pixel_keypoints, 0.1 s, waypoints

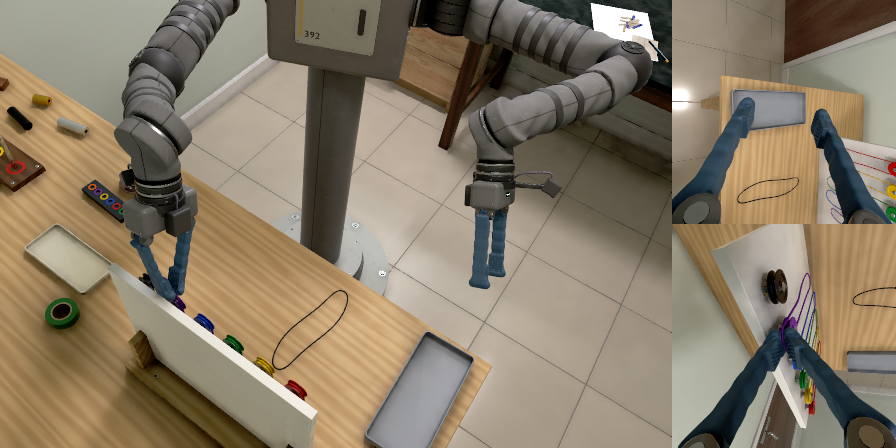R -257 100 890, -5 87 49, 59 -37 72, 0. L 263 85 994, -1 98 19, -55 15 -82, 70. Camera 1093, 8 -60 -80

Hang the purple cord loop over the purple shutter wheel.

R324492503327598501339587505 L654470500
